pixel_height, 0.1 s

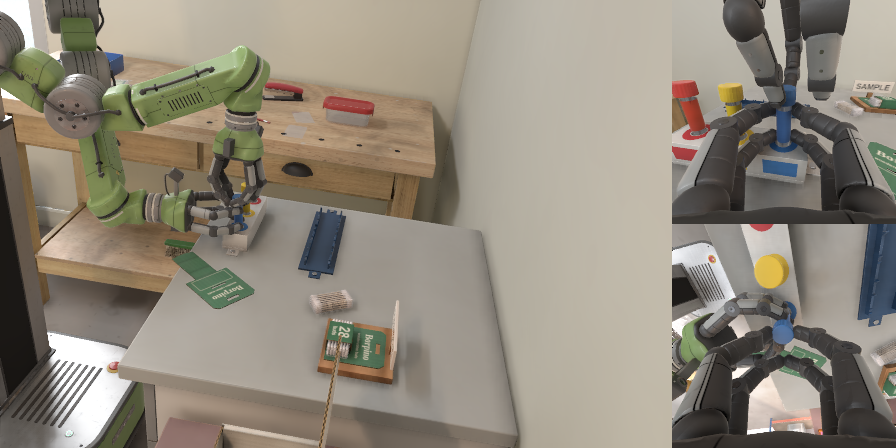R -139 566 1046, -3 99 -10, 95 0 -32, 18, tips 18 -18 146, 18 16 146, -18 6 142, -18 -6 142. L -136 611 1062, 100 0 2, 2 0 -100, 11, tips 18 13 146, 18 -14 146, -18 -14 146, -18 14 147. Base. Camera 679, 6 50 87, 99 -11 0

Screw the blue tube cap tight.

R234198112500501500485t500506498i500492498m500497500r500502500 L235214067500500500489t499489496i501515494m501516493r501484493 B500500500
